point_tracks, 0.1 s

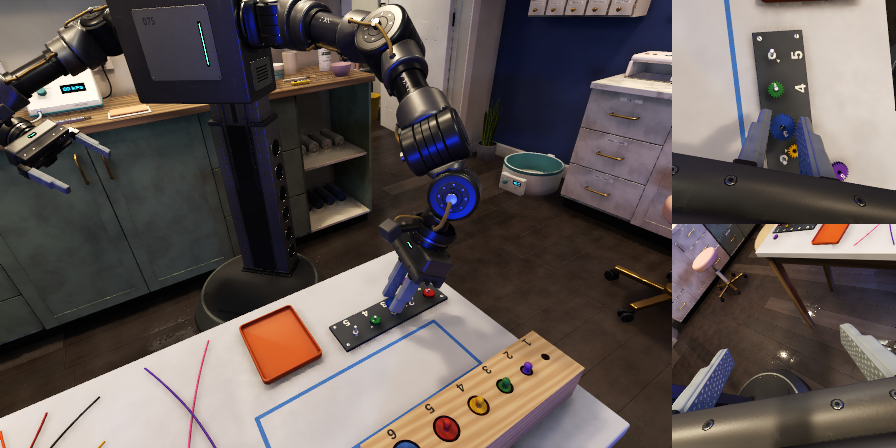R -529 -116 762, 87 47 15, -28 72 -64, 110. L 99 126 619, -36 83 42, -20 -51 83, 27. Camera 487, -6 -85 -53
0: (27.4, 139.0, 0.744)
1: (105.2, 149.7, 0.803)
2: (60.3, 188.1, 0.720)
10: (425.7, 240.0, 0.569)
11: (388.3, 287.7, 0.639)
12: (397.5, 306.5, 0.600)

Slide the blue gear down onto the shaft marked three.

10: (425.6, 242.4, 0.571)
11: (390.8, 294.7, 0.630)
12: (394.8, 303.0, 0.613)
